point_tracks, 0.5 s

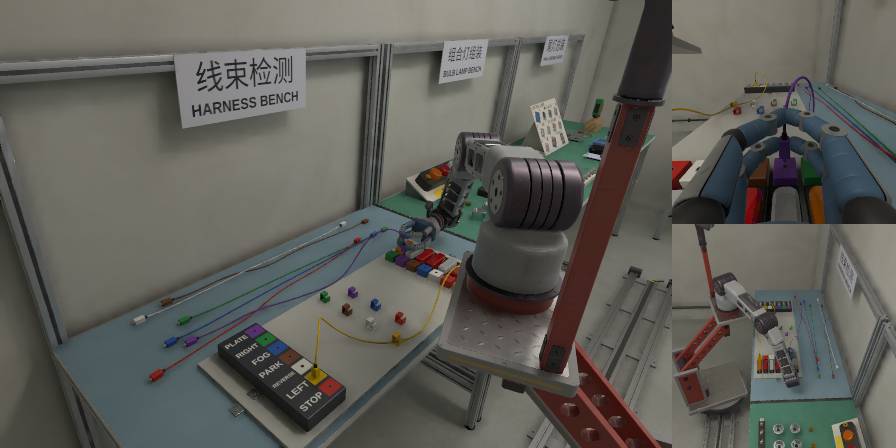R 215 51 1350, -68 34 -65, -73 -31 60, 0, tips 19 -2 146, 18 6 147, -18 11 146, -18 -11 145. Base. Camera 1527, 3 -90 -44
0: (426.0, 226.1, 1.428)
1: (407.5, 240.6, 1.344)
2: (402.1, 238.4, 1.356)
3: (0.019, -0.002, 0.146)
4: (0.018, 0.006, 0.147)
5: (-0.018, 0.011, 0.146)
6: (-0.018, -0.011, 0.145)
base: (0.000, 0.000, 0.000)

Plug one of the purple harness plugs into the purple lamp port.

0: (426.0, 225.9, 1.428)
1: (407.5, 240.5, 1.344)
2: (402.1, 238.3, 1.356)
3: (0.019, 0.038, 0.109)
4: (0.018, -0.047, 0.089)
5: (-0.018, -0.042, 0.095)
6: (-0.018, 0.042, 0.094)
